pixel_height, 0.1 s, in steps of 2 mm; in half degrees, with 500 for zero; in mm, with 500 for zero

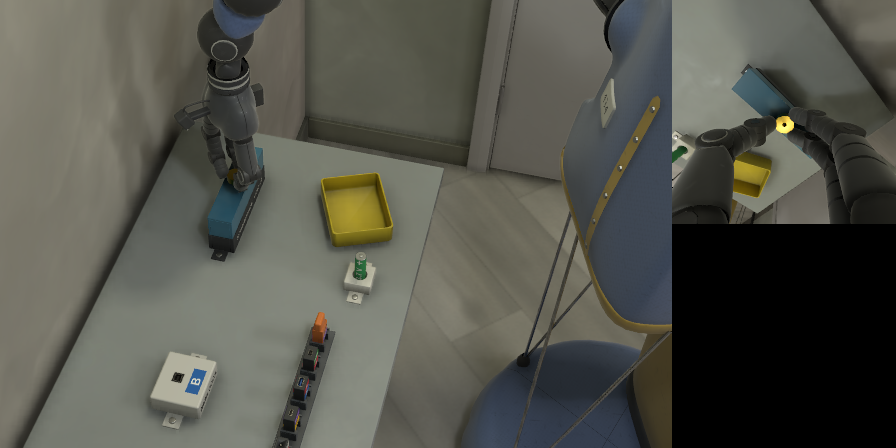R -131 1222 1203, 0 100 0, -46 0 89, 14, tips 0 -21 176, 15 16 178, -15 15 177. Camera 2117, 1 74 67, 100 -2 0

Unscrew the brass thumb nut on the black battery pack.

R235169448499451500486t500508497i500492497m500495498
